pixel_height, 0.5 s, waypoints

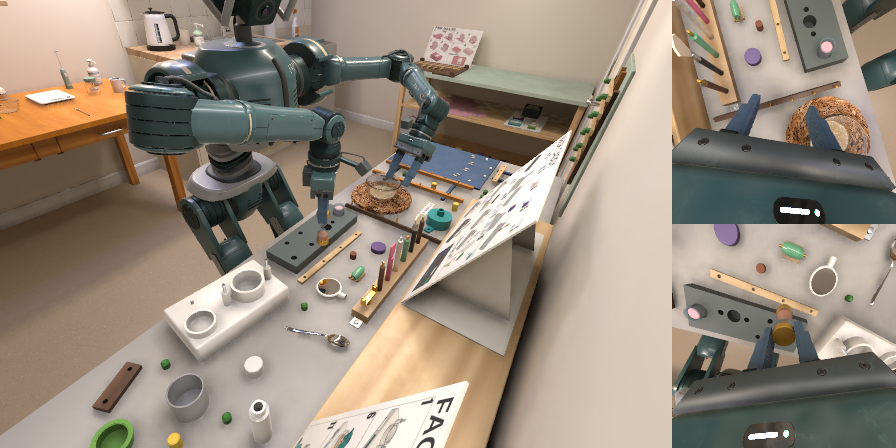R -11 450 658, 0 100 1, -6 1 -100, 28. L 195 464 870, -41 84 -36, -47 15 87, 64. Base. Camera 605, 2 59 81, 100 -4 0

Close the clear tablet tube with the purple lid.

R289211160500500501472 L390203108519516467500 B500500500
